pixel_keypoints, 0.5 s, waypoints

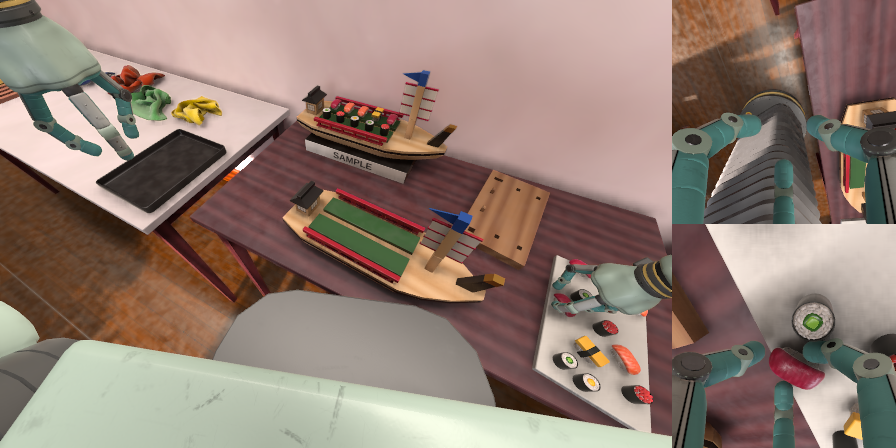R 523 169 554, -16 46 88, 2 89 -46, 39, tips 0 -28 146, 24 14 146, -24 14 146. L -340 -126 374, 0 59 81, 20 -79 58, 46, tips 0 31 146, 27 -16 147, -26 -16 147. Base. Camera 587, 0 -59 -81

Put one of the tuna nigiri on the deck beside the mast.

R789592503721594499732627506t500505500i497498500m504497500 L202242499295358503262399496t500500500i500500500m500500500 B500500500
